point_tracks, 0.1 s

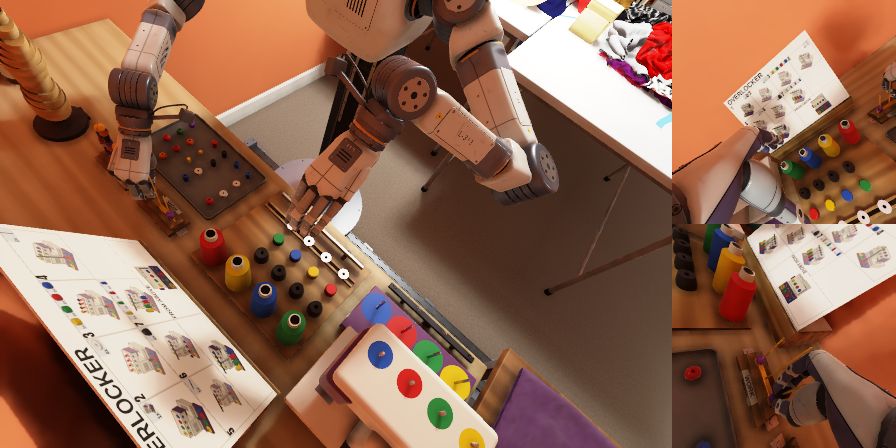R -432 -80 794, -22 48 85, -4 86 -50, 5, tips 15 36 125, 24 57 126, 6 56 125, -10 42 57, -22 42 52. L -31 -39 578, -22 48 85, 65 -57 50, 96, tips 15 12 123, 21 -106 124, 4 -106 125, -13 -107 122, -28 -104 102. Base. Camera 1550, 22 -48 -85
0: (134.2, 154.9, 0.692)
1: (150.2, 184.2, 0.800)
2: (146.8, 193.0, 0.787)
3: (0.015, 0.036, 0.125)
4: (0.024, 0.057, 0.126)
5: (0.006, 0.056, 0.125)
6: (-0.010, 0.042, 0.057)
7: (-0.022, 0.042, 0.052)
10: (331.4, 152.8, 0.476)
11: (338.5, 181.9, 0.606)
12: (291.8, 219.2, 0.549)
13: (0.015, 0.012, 0.123)
14: (0.021, -0.106, 0.124)
15: (0.004, -0.106, 0.125)
16: (-0.013, -0.107, 0.122)
17: (-0.028, -0.104, 0.102)
base: (0.000, 0.000, 0.000)

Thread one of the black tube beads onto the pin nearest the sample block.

0: (133.3, 152.6, 0.686)
1: (149.6, 182.1, 0.794)
2: (145.9, 191.7, 0.781)
3: (0.015, 0.034, 0.125)
4: (0.024, 0.059, 0.126)
5: (0.006, 0.058, 0.125)
10: (331.4, 152.7, 0.476)
11: (338.6, 181.8, 0.606)
12: (291.9, 219.1, 0.549)
